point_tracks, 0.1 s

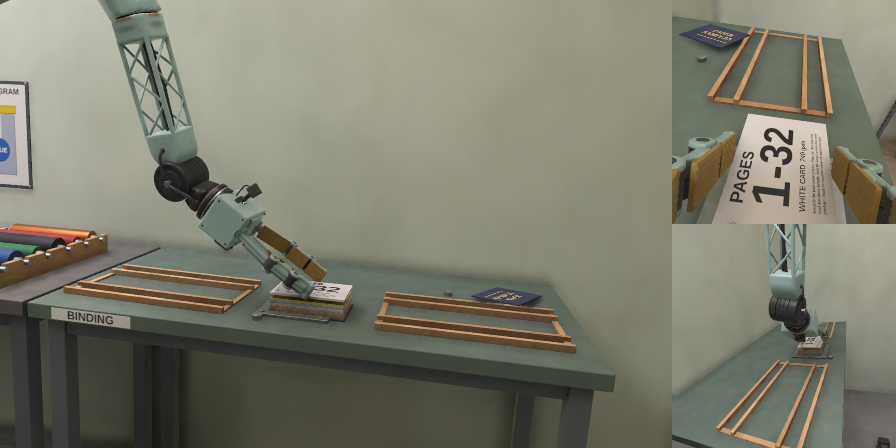R -54 112 1121, 79 62 -4, -18 16 -97, 104. Base. Camera 369, 5 -98 -17
0: (263.0, 241.6, 1.126)
1: (315.2, 270.3, 1.181)
2: (301.2, 286.2, 1.061)
base: (0.000, 0.000, 0.000)

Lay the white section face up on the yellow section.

0: (262.9, 243.7, 1.127)
1: (314.6, 272.9, 1.177)
2: (301.8, 287.7, 1.067)
